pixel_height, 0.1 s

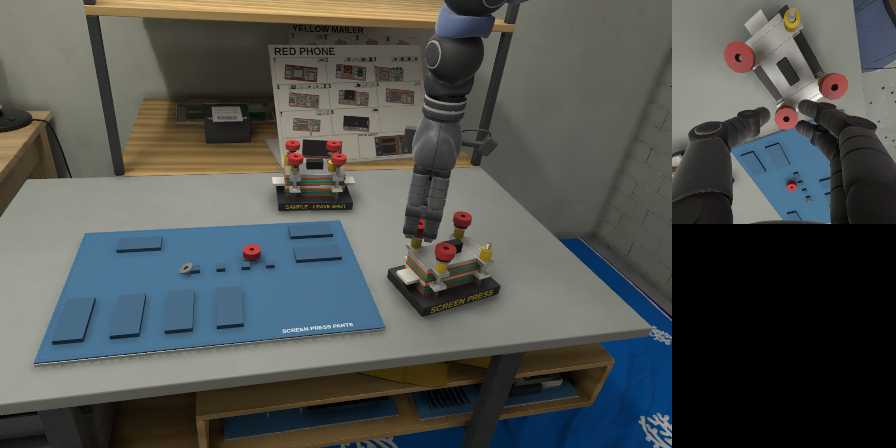R 171 398 680, 0 100 0, -23 0 -97, 35, tips 0 -30 177, 15 28 178, -15 28 178. Base. Camera 522, 4 52 85, 100 -7 0

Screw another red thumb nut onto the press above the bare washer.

R420219124500451500500t500500500i500500500m500500500 B500500500
